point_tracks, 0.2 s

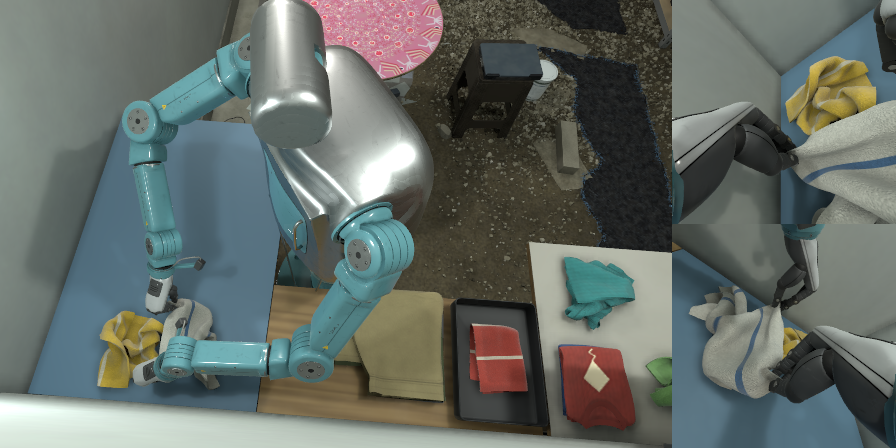R -443 220 1146, -3 42 91, -41 82 -39, 1, tips 14 31 124, 21 47 124, 2 47 125. L -440 377 1075, -3 41 91, 95 -27 16, 1, tips 15 -34 124, 21 -49 125, 6 -50 125. Base. Camera 1213, 2 -40 -92
0: (153.9, 292.9, 1.037)
1: (172.0, 301.4, 1.150)
2: (167.5, 308.5, 1.141)
3: (0.014, 0.031, 0.124)
4: (0.021, 0.047, 0.124)
5: (0.002, 0.047, 0.125)
10: (142.3, 367.9, 0.966)
11: (164.5, 371.5, 1.077)
12: (156.1, 374.2, 1.074)
13: (0.015, -0.034, 0.124)
14: (0.021, -0.049, 0.125)
15: (0.006, -0.050, 0.125)
base: (0.000, 0.000, 0.000)

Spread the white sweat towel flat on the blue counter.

0: (149.9, 282.6, 1.013)
1: (167.8, 294.0, 1.124)
2: (163.0, 300.6, 1.116)
3: (0.019, 0.063, 0.111)
4: (0.019, 0.028, 0.115)
5: (0.005, 0.037, 0.119)
10: (140.6, 362.7, 0.940)
11: (161.9, 367.5, 1.050)
12: (153.5, 370.1, 1.047)
13: (0.019, -0.065, 0.111)
14: (0.018, -0.029, 0.115)
15: (0.005, -0.040, 0.120)
